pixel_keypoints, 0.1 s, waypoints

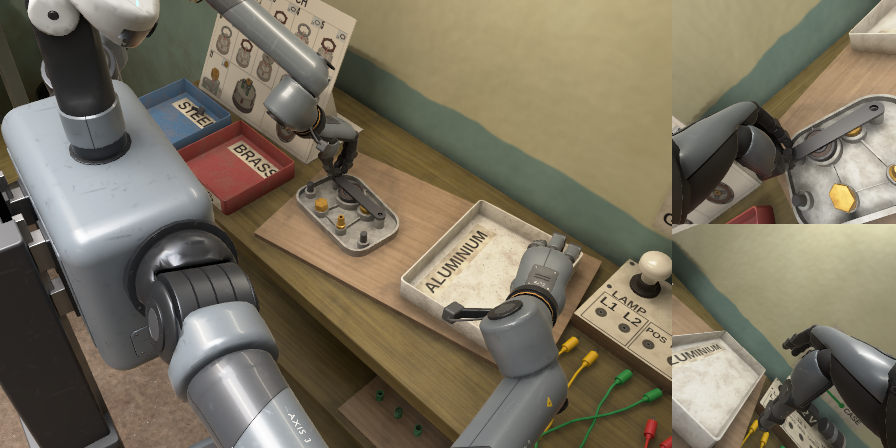R 293 87 1000, 29 29 91, 38 -91 17, 96, tips 17 -13 122, 29 106 123, 6 107 125, -18 107 121. L 4 -112 1358, -3 69 72, -75 47 -47, 9, tips 16 -32 123, 24 -58 125, 6 -56 124, -14 -42 56. Camera 969, 2 -70 -72

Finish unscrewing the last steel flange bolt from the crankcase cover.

R696557501t500500500i500500500m500500500r500500500 L503341501499418501502409500t502484495i499510497m500506497r500500500
